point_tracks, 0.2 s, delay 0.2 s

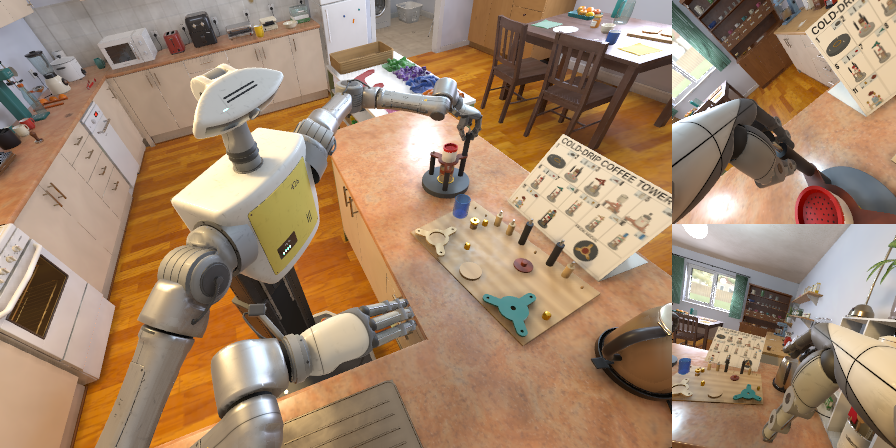R 66 170 542, 54 16 83, 78 -47 -42, 104, tips 9 -10 133, 25 112 135, 7 113 135, -11 113 131. L 529 -351 1240, 17 68 71, -96 27 -3, 12, tips 16 -36 133, 27 -65 135, 6 -63 134, -11 -47 60. Base. Camera 927, -13 -69 -71
0: (335.7, 328.2, 0.443)
1: (344.7, 331.6, 0.568)
2: (403.1, 307.4, 0.516)
3: (0.009, -0.010, 0.133)
4: (0.025, 0.112, 0.135)
5: (0.007, 0.113, 0.135)
6: (-0.011, 0.113, 0.131)
10: (471.0, 107.4, 1.154)
11: (462.9, 136.7, 1.240)
12: (470.4, 134.6, 1.241)
13: (0.016, -0.036, 0.133)
14: (0.027, -0.065, 0.135)
15: (0.006, -0.063, 0.134)
16: (-0.011, -0.047, 0.060)
base: (0.000, 0.000, 0.000)

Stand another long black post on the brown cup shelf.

0: (336.4, 327.9, 0.443)
1: (345.2, 331.3, 0.568)
2: (403.6, 307.1, 0.517)
10: (469.8, 108.5, 1.161)
11: (463.4, 137.4, 1.246)
12: (468.1, 136.1, 1.246)
13: (0.013, -0.060, 0.124)
14: (0.023, -0.049, 0.129)
15: (0.006, -0.051, 0.129)
